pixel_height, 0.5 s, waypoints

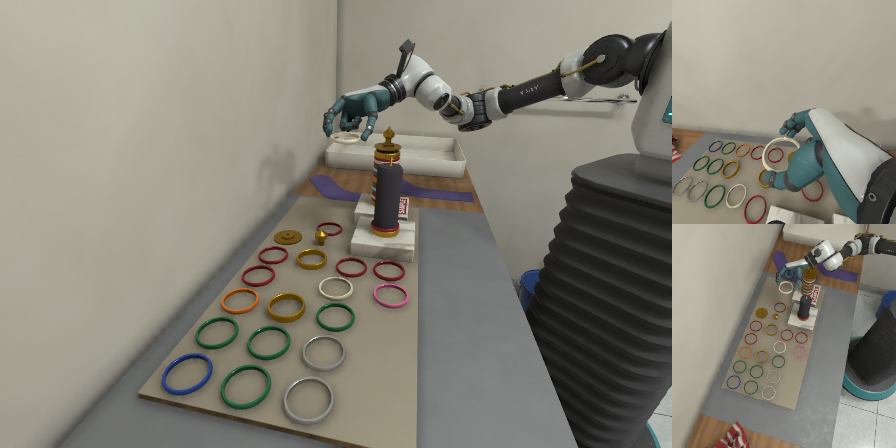R 27 157 753, -27 67 -69, -95 -10 28, 63, tips 16 8 124, 24 84 125, 6 88 125, -10 41 62, -22 40 57. Base. Camera 438, 1 45 89, 100 -2 0

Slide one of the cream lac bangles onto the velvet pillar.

R391141265499532500485t499503500i500500500m500497500r500500500l501499500 B500500500
